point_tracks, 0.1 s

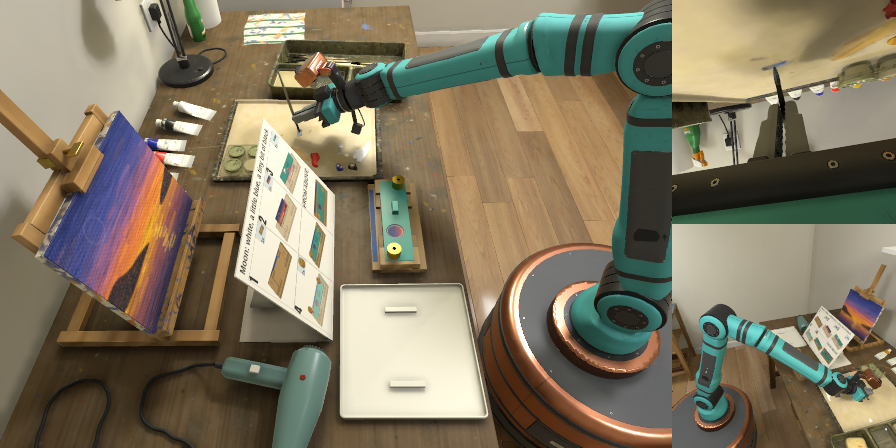R -97 -276 1130, -86 21 47, -14 78 -62, 6. Base. Camera 763, -4 -62 -78
0: (337.2, 99.9, 1.074)
1: (298.2, 113.0, 1.138)
2: (296.3, 119.2, 1.122)
base: (0.000, 0.000, 0.000)

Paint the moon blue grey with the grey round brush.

0: (337.2, 99.2, 1.077)
1: (298.2, 112.8, 1.140)
2: (296.7, 117.7, 1.128)
